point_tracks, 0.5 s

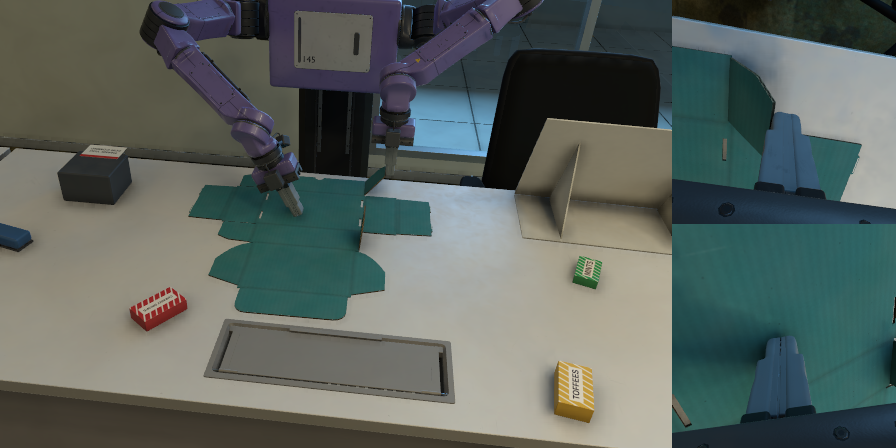R -88 -34 1373, 42 80 43, 90 -31 -30, 0. L 128 -132 1450, -3 83 55, 99 9 -8, 0. Base. Camera 1483, 4 -84 -55
0: (270.9, 162.7, 1.321)
1: (291.8, 209.1, 1.376)
2: (299.6, 206.3, 1.370)
10: (393.3, 120.6, 1.384)
11: (393.3, 167.8, 1.449)
12: (384.9, 167.1, 1.451)
base: (0.000, 0.000, 0.000)

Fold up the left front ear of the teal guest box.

0: (271.1, 168.0, 1.327)
1: (290.6, 214.5, 1.382)
2: (300.5, 211.0, 1.375)
10: (388.7, 119.7, 1.383)
11: (388.7, 166.9, 1.449)
12: (380.3, 166.3, 1.450)
base: (0.000, 0.000, -0.001)
